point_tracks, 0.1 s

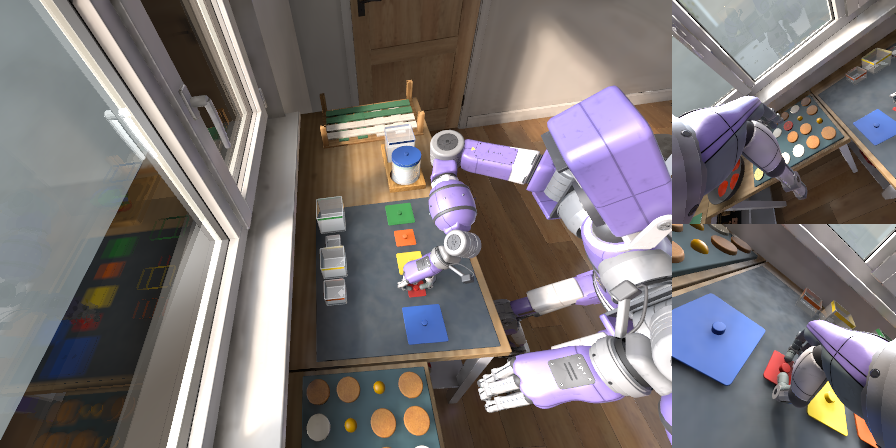R 239 195 973, 10 62 78, -99 10 5, 10, tips 17 29 106, 18 65 108, 6 43 74, -10 40 66. L 290 246 498, 13 62 77, 99 -12 -8, 96, tips 15 12 123, 21 -106 124, 4 -106 125, -13 -107 122. Base. Camera 915, -13 -62 -77
0: (418.6, 267.1, 0.879)
1: (419.6, 287.3, 0.972)
2: (409.6, 288.2, 0.973)
3: (0.017, 0.029, 0.106)
4: (0.018, 0.065, 0.108)
5: (0.006, 0.043, 0.074)
6: (-0.010, 0.040, 0.066)
10: (553.3, 360.3, 0.405)
11: (562.4, 379.8, 0.494)
12: (484.6, 386.1, 0.502)
13: (0.015, 0.012, 0.123)
14: (0.021, -0.106, 0.124)
15: (0.004, -0.106, 0.125)
16: (-0.013, -0.107, 0.122)
base: (0.000, 0.000, 0.000)

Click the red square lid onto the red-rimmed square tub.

0: (418.6, 267.2, 0.880)
1: (418.5, 287.4, 0.973)
2: (410.7, 288.1, 0.974)
3: (0.017, 0.034, 0.106)
4: (0.018, 0.060, 0.108)
5: (0.006, 0.044, 0.073)
10: (553.0, 360.2, 0.405)
11: (562.1, 379.6, 0.494)
12: (484.3, 386.0, 0.503)
